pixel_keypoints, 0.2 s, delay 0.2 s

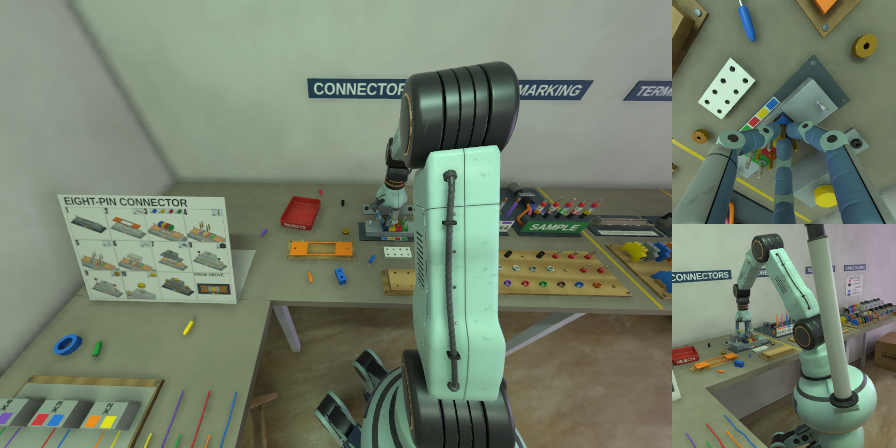R 174 -12 773, 0 71 71, -24 -68 69, 8, tips 0 -13 147, 11 6 147, -10 6 146. Base. Head -45 45. Camera 609, 0 -71 -71

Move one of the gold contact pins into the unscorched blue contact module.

R555453502550497506549491497t500505500i495498500m502499501 B500500500
